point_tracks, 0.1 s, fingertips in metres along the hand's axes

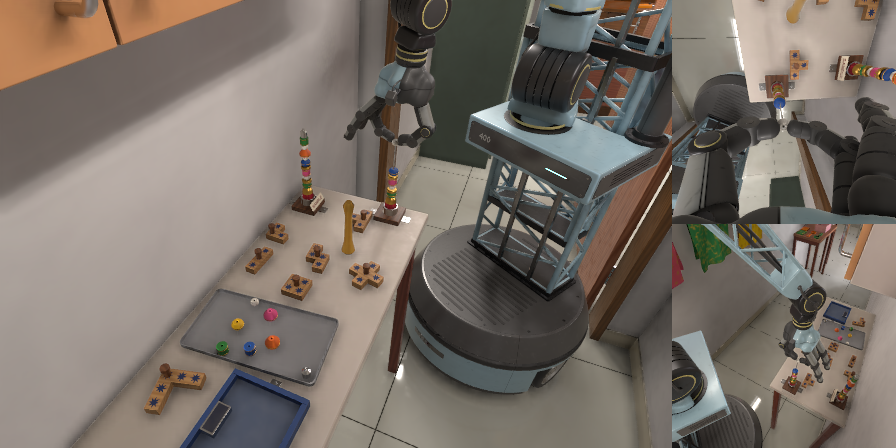R 132 -185 939, -7 74 67, -88 -36 32, 8, tips 0 -17 158, 30 100 174, 0 14 160, -30 100 174. Base. Camera 1357, -1 -77 -63
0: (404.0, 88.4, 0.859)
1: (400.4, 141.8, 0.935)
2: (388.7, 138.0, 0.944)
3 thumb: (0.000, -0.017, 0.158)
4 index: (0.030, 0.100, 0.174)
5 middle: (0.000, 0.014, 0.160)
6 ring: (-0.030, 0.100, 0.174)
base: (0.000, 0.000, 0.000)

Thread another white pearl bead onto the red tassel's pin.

0: (403.2, 97.0, 0.870)
1: (398.0, 148.5, 0.947)
2: (389.8, 145.7, 0.954)
3 thumb: (0.000, -0.015, 0.156)
5 middle: (0.000, 0.009, 0.158)
